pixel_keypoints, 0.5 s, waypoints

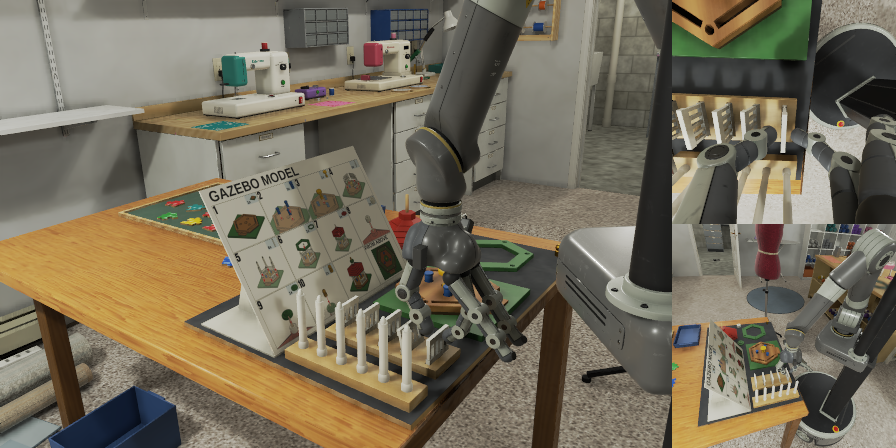R 159 159 893, 4 94 33, 77 18 -61, 18, tips 0 -22 176, 30 116 165, 0 19 178, -30 125 157. Base. Camera 527, -4 -94 -33

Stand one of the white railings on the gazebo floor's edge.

R602549503592650500609660504t500505500i500509492m500496500r500500500 B500500500
